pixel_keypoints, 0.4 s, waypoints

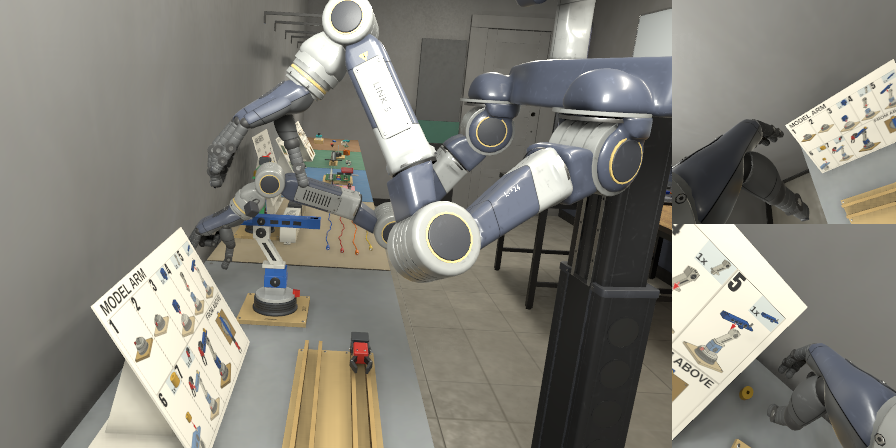R -286 87 1233, -14 93 34, -99 -12 -10, 48, tips 15 15 124, 23 78 126, 6 78 125, -10 41 66, -21 39 60. L -105 -65 756, -5 97 25, 99 2 11, 96, tips 15 12 123, 21 -106 124, 4 -106 125, -13 -107 122, -28 -104 102. Base. Camera 1378, 5 -97 -25

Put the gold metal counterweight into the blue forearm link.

R366554522381626520349620524t500500500i500499500m500500500r500500499l501500500 L426299500466432500383428500 B500500500
